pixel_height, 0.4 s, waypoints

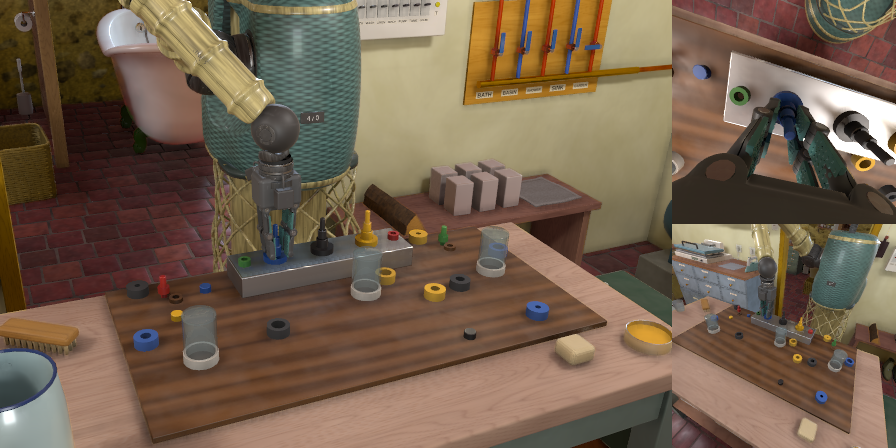R -93 638 1265, 1 100 0, 91 -1 41, 22. Camera 731, 1 42 91, 100 -3 0

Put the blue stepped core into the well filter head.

R276250079500500500488
